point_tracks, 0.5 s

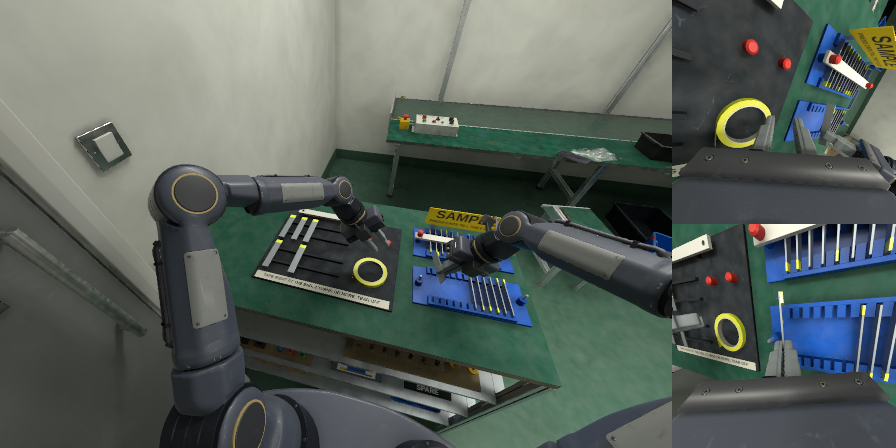R 287 124 660, -36 49 79, 89 43 15, 2. L 126 61 711, 59 62 52, 81 -44 -39, 27. Base. Camera 636, 0 -72 -70
0: (479.4, 251.3, 0.565)
1: (438.9, 267.8, 0.659)
2: (445.7, 271.1, 0.662)
10: (356.3, 217.8, 0.649)
11: (386.1, 240.7, 0.702)
12: (371.8, 247.4, 0.720)
base: (0.000, 0.000, 0.000)

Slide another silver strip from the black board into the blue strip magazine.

0: (497.0, 268.8, 0.530)
1: (468.6, 285.3, 0.633)
2: (476.9, 286.9, 0.630)
10: (310.3, 227.5, 0.636)
11: (333.2, 248.6, 0.723)
12: (318.4, 249.1, 0.738)
